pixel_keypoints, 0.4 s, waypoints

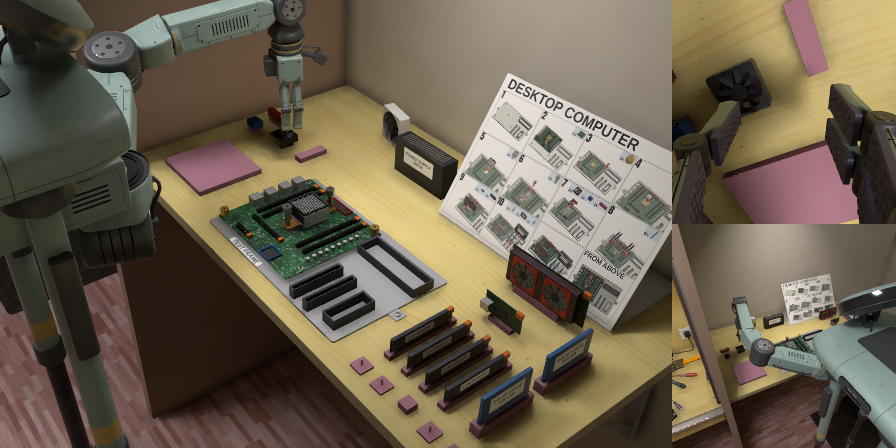R -103 -237 1680, -1 81 59, 24 57 -78, 63. Base. Camera 1761, 0 -80 -60

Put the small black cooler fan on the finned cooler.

R444268531436330527457352534 B500500500
